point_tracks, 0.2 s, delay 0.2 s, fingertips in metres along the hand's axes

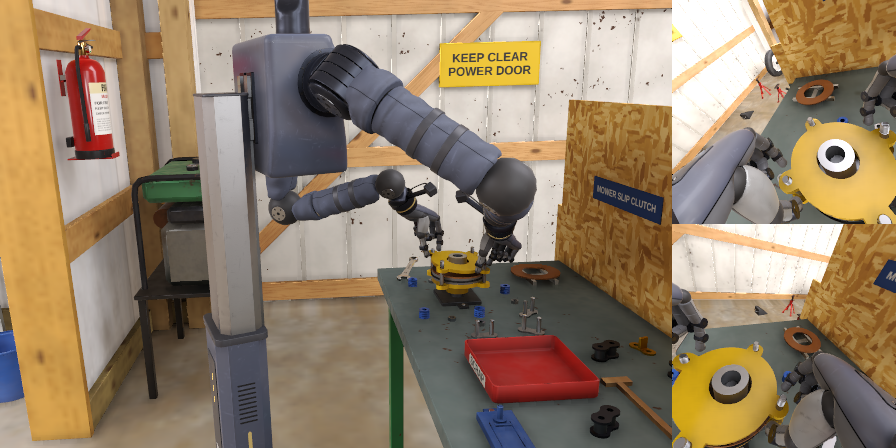R 363 99 1423, -24 83 51, 67 -24 70, 26, tips 15 18 124, 15 74 125, 6 44 74, -10 40 66, -22 39 59. L 251 65 1517, 20 97 14, -66 24 -71, 25, tips 15 -19 124, 15 -75 125, 6 -44 74, -10 -41 66, -21 -39 59. Base. Camera 553, -3 -97 -24
0: (502.7, 222.7, 1.363)
1: (479.3, 266.2, 1.407)
2: (488.4, 260.8, 1.440)
3 thumb: (0.015, 0.018, 0.124)
4 index: (0.015, 0.074, 0.125)
5 middle: (0.006, 0.044, 0.074)
6 ring: (-0.010, 0.040, 0.066)
7 little: (-0.022, 0.039, 0.059)
10: (423.4, 203.1, 1.500)
11: (426.8, 250.5, 1.501)
12: (436.3, 245.8, 1.533)
13 thumb: (0.015, -0.019, 0.124)
14 index: (0.015, -0.075, 0.125)
15 middle: (0.006, -0.044, 0.074)
16 ring: (-0.010, -0.041, 0.066)
17 little: (-0.021, -0.039, 0.059)
base: (0.000, 0.000, 0.000)

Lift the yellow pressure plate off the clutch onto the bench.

0: (501.7, 227.0, 1.366)
1: (478.5, 270.3, 1.411)
2: (487.7, 264.8, 1.443)
4 index: (0.015, 0.075, 0.125)
7 little: (-0.021, 0.039, 0.059)
10: (423.7, 207.0, 1.502)
11: (427.2, 254.4, 1.503)
12: (436.6, 249.6, 1.535)
16 ring: (-0.010, -0.041, 0.065)
